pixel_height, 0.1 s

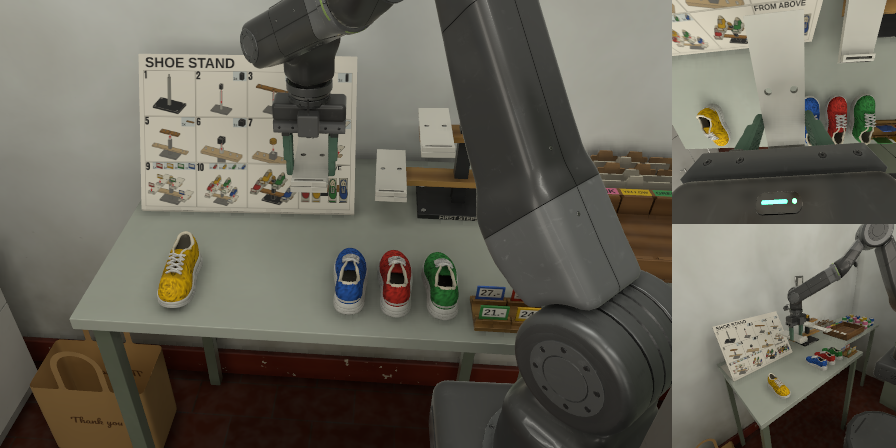R -41 510 846, -1 100 0, 100 1 -3, 57. Base. Camera 687, 0 60 80, 100 0 0

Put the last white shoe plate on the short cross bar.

R340153192500500499489 B500500500
